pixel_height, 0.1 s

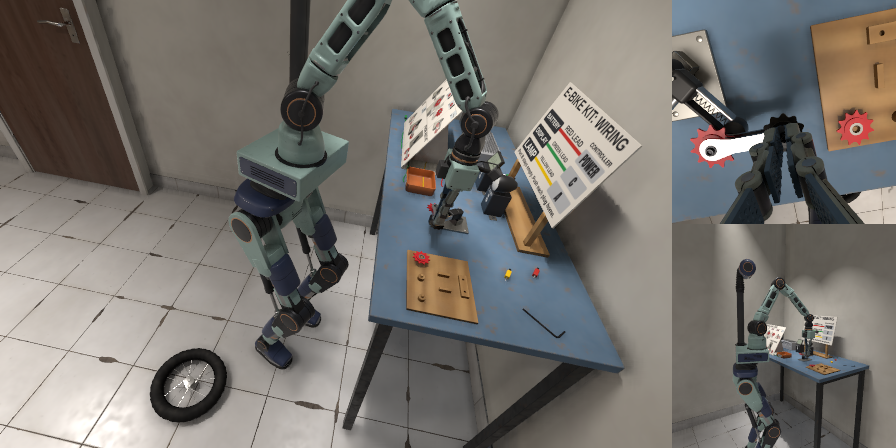R 346 560 696, 0 100 -1, -9 -1 -100, 6. Base. Camera 662, 7 66 75, 99 -11 0

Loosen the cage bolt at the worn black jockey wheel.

R439216101500445500494 B500500500
